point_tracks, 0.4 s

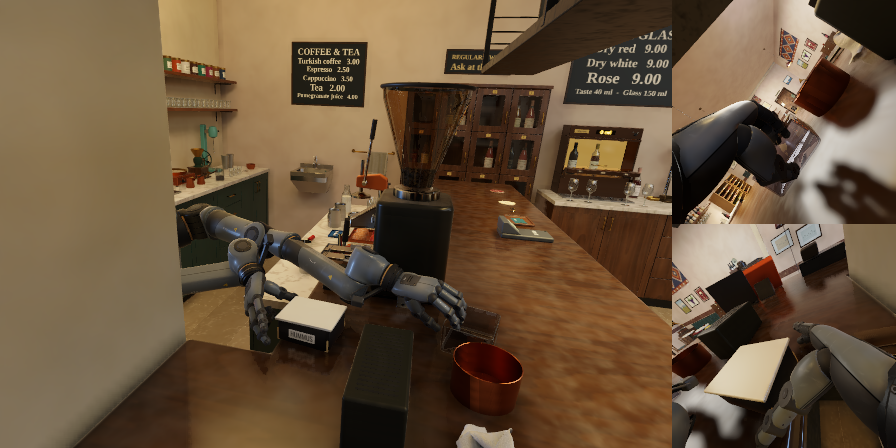R -106 206 859, 81 57 -12, -33 28 -90, 96, tips 15 -27 115, 33 141 99, 6 135 116, -12 33 68. L 236 216 832, 63 77 10, -56 35 75, 41, tips 17 -18 123, 26 -75 125, 6 -75 125, -15 -76 121. Camera 477, 4 -96 -29
0: (245.2, 284.0, 0.873)
1: (298.3, 303.4, 0.911)
2: (275.4, 329.3, 0.806)
3: (0.015, -0.027, 0.115)
4: (0.033, 0.141, 0.099)
5: (0.006, 0.135, 0.116)
6: (-0.012, 0.033, 0.068)
10: (410.8, 280.7, 0.820)
11: (433.9, 324.9, 0.855)
12: (455.5, 320.5, 0.810)
13: (0.017, -0.018, 0.123)
14: (0.026, -0.075, 0.125)
15: (0.006, -0.075, 0.125)
16: (-0.015, -0.076, 0.121)

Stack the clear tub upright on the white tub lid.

3: (0.015, -0.028, 0.115)
4: (0.033, 0.142, 0.099)
5: (0.006, 0.134, 0.116)
10: (411.1, 280.7, 0.820)
11: (437.1, 324.3, 0.848)
12: (452.4, 321.2, 0.816)
13: (0.017, -0.027, 0.124)
14: (0.025, -0.064, 0.125)
15: (0.006, -0.065, 0.125)
16: (-0.015, -0.067, 0.121)
